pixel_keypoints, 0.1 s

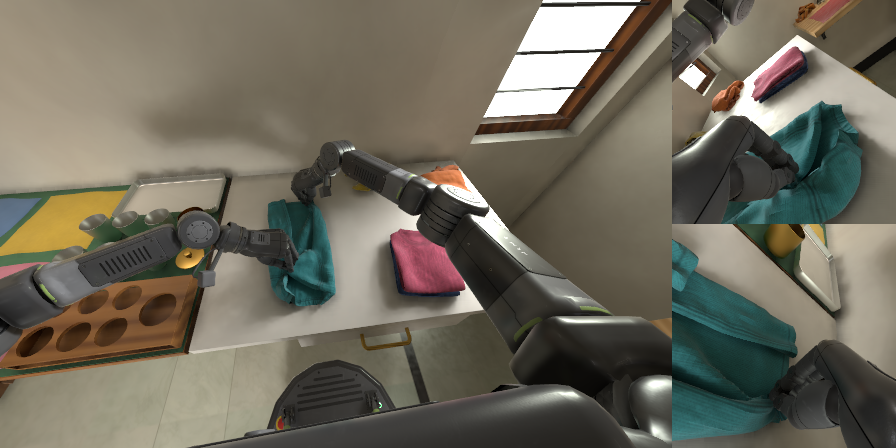R -94 -75 739, 3 50 87, -99 -10 9, 0, tips 15 46 123, 22 50 125, 3 49 126, -13 47 122, -27 49 109. L -124 109 572, 21 59 78, -96 27 6, 0, tips 15 -48 124, 23 -53 127, 7 -48 123, -12 -47 122, -28 -49 109. Base. Head -8 48. Camera 1380, 1 -64 -77

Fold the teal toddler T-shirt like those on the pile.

R465428500474465500468464500t507537475i496475487m502487492r500501500l500501500 L428524499445563498452560499t506461475i495528486m498509495r500500500l500500500 B500500500
